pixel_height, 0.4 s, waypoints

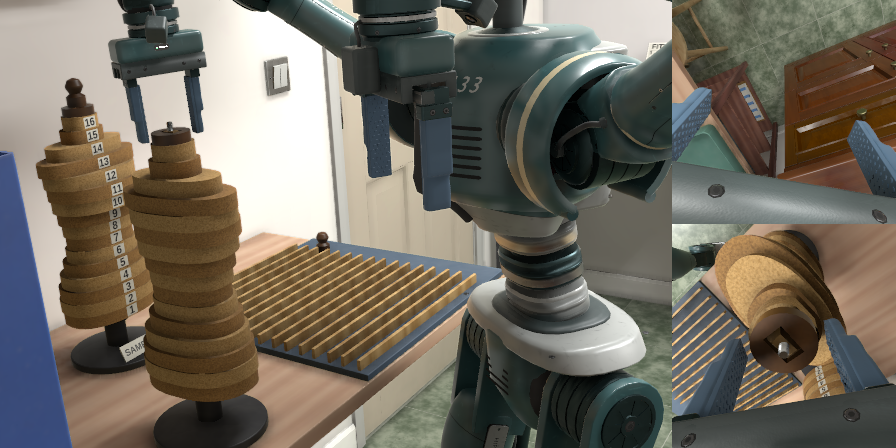R -234 202 1086, 3 100 0, -88 2 -47, 63. L 45 186 688, 0 100 0, 32 0 -95, 110. Base. Camera 654, -2 31 95, 100 8 0

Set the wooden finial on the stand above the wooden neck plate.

R169122458501501499501 B500500500
